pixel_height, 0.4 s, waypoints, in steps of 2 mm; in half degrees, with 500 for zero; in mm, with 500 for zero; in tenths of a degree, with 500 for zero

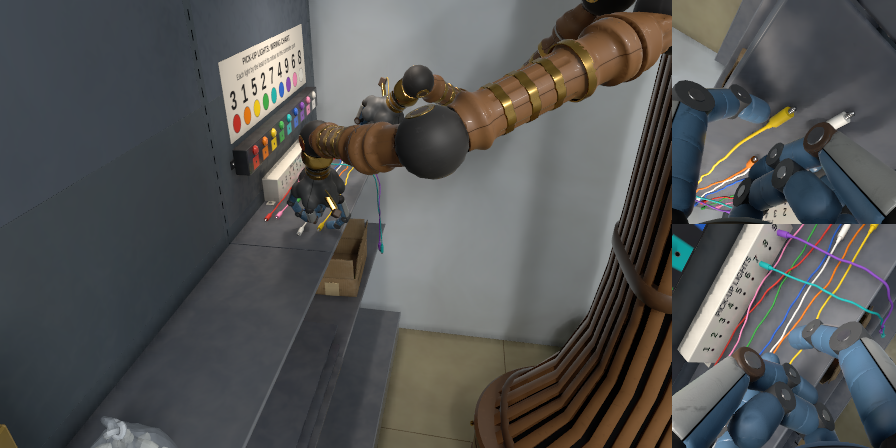R 40 498 1434, -55 68 48, 60 72 -34, 0, tips 0 26 138, 20 0 179, 0 -22 91, -20 0 179. L -77 628 1163, -6 93 35, -38 30 -88, 0, tips 0 -28 136, 31 0 170, 1 22 88, -32 0 171. Base. Camera 1641, -2 48 88, 100 5 0

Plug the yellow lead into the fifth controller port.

R357138571t500501498i500500500m500500502r500500500 L318224501500497500500t500496492i492500496m499500504r508500496 B500500500
